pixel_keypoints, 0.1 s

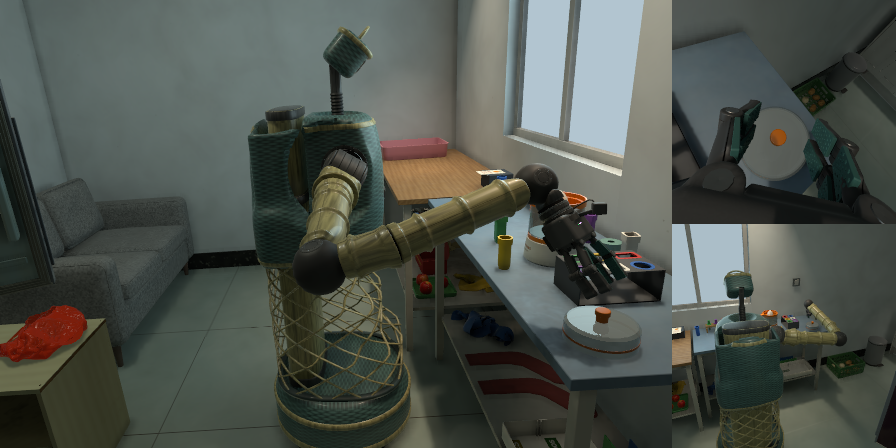R 525 113 902, 47 85 -24, -75 25 -61, 68. Base. Camera 547, -6 -95 -31

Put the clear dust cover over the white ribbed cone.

R731515497775582493759602500 B500500500
